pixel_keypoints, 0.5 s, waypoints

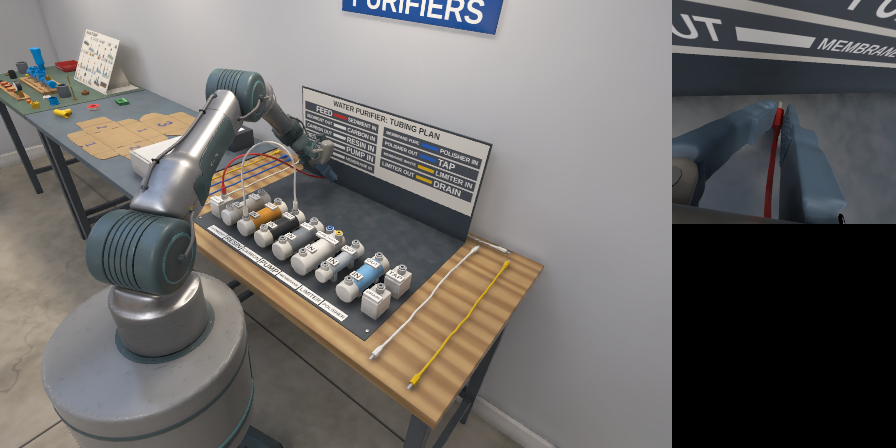R -14 -164 1408, 55 51 66, 48 45 -75, 11. Base. Camera 727, 4 -82 -57

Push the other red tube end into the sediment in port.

R447374433469410431468415438 B500500500
